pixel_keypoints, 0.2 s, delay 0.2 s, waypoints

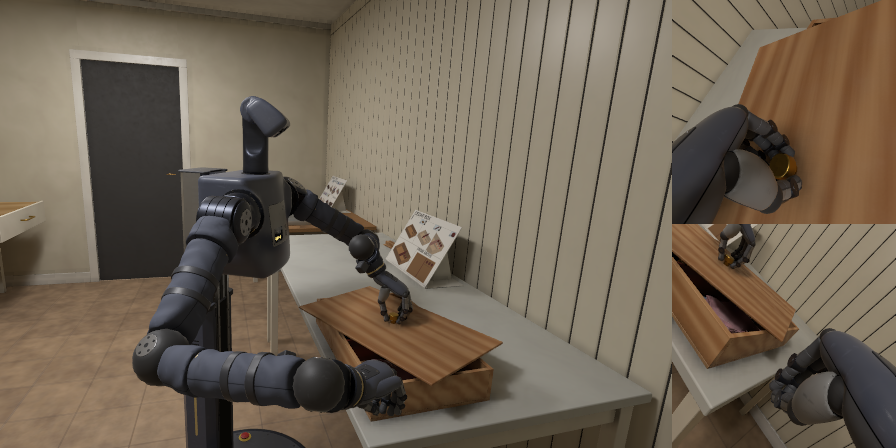R 75 332 726, 23 84 49, 62 -52 59, 0, tips 15 42 124, 21 51 126, 4 49 125, -12 51 121, -28 53 109. L 163 268 1135, -4 98 20, -97 -8 21, 20, tips 15 -29 124, 21 -63 125, 4 -64 125, -12 -59 122, -27 -61 109. Base. Camera 605, 4 -98 -21

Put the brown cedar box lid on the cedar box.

R527703501535777499543761503t500501500i500497499m500500500r500501500l500500500 L559575497552634497560636500t500491498i500504499m500501499r500500500l500500500 B500500500
